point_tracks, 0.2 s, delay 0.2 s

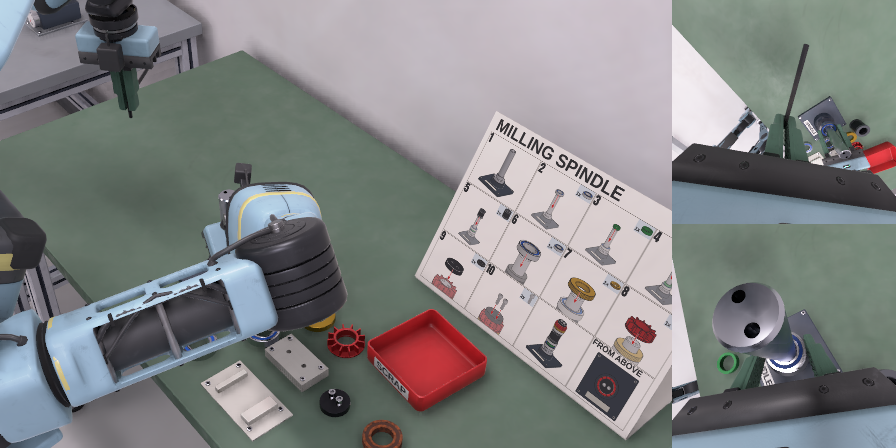R -162 36 1397, -27 21 94, 91 -27 32, 54. L -321 -191 1373, 0 77 64, 99 11 -13, 4. Base. Camera 1006, 1 -77 -64
0: (245.3, 230.0, 1.284)
1: (209.9, 252.1, 1.385)
2: (254.1, 239.3, 1.409)
10: (115.3, 29.6, 1.296)
11: (135.1, 100.6, 1.371)
12: (120.1, 99.2, 1.374)
base: (0.000, 0.000, 0.000)

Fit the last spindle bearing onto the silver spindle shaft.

0: (245.9, 233.4, 1.288)
1: (213.8, 254.3, 1.391)
2: (251.9, 243.2, 1.411)
10: (115.3, 29.4, 1.295)
11: (133.8, 100.2, 1.371)
12: (121.5, 99.1, 1.373)
